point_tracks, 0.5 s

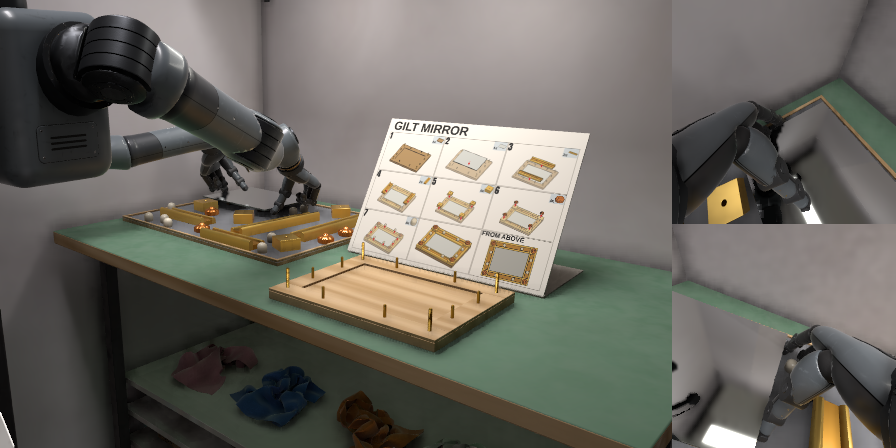R -105 -41 1662, -23 87 45, 73 -15 67, 70, tips 17 -17 119, 28 96 125, 6 43 75, -13 40 67. L -278 -90 1770, 49 84 24, 62 -13 -78, 70, tips 17 13 122, 29 -105 124, 6 -43 75, -13 -40 67. Base. Camera 393, 1 -97 -25
0: (303.4, 163.8, 1.608)
1: (279.5, 209.3, 1.631)
2: (307.1, 204.4, 1.692)
3: (0.017, -0.017, 0.119)
4: (0.028, 0.096, 0.125)
5: (0.006, 0.043, 0.075)
6: (-0.013, 0.040, 0.067)
10: (207.9, 150.9, 1.740)
11: (240.2, 186.5, 1.734)
12: (223.5, 192.4, 1.805)
13: (0.017, 0.013, 0.122)
14: (0.029, -0.105, 0.124)
15: (0.006, -0.043, 0.075)
16: (-0.013, -0.040, 0.067)
base: (0.000, 0.000, 0.000)

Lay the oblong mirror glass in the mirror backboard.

0: (303.9, 163.3, 1.606)
1: (279.8, 208.8, 1.629)
2: (307.4, 204.0, 1.690)
3: (0.023, -0.017, 0.119)
10: (205.8, 150.2, 1.749)
11: (238.4, 183.8, 1.742)
12: (225.6, 191.2, 1.798)
14: (0.027, -0.090, 0.127)
16: (-0.013, -0.040, 0.068)
